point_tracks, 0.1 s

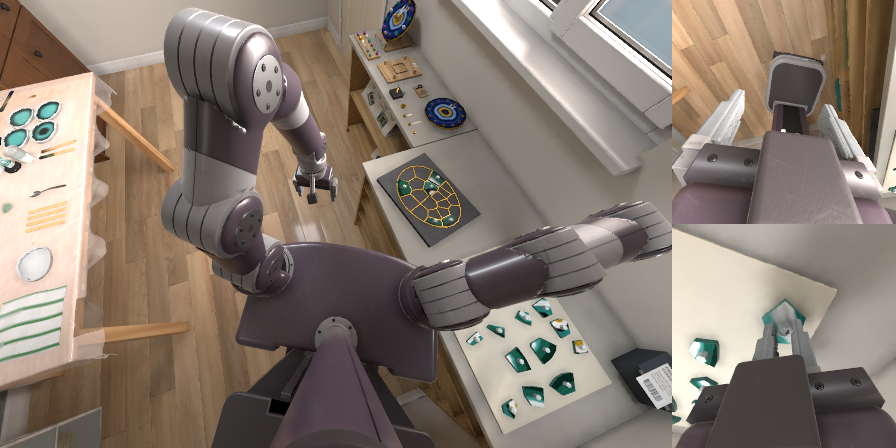R 668 114 799, -1 36 93, 67 -69 28, 21. L -59 -96 707, 0 36 93, 99 16 -6, 94. Base. Camera 1589, 0 -36 -93
0: (553.2, 245.8, 0.687)
1: (519.7, 259.1, 0.793)
2: (524.7, 250.7, 0.804)
10: (312.8, 170.5, 0.595)
11: (334.1, 195.4, 0.704)
12: (298.7, 189.9, 0.711)
base: (0.000, 0.000, 0.000)

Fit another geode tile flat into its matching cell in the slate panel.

0: (550.2, 246.8, 0.697)
1: (517.6, 259.8, 0.803)
2: (522.5, 251.5, 0.814)
10: (312.8, 170.6, 0.595)
11: (334.1, 195.4, 0.704)
12: (298.7, 189.9, 0.711)
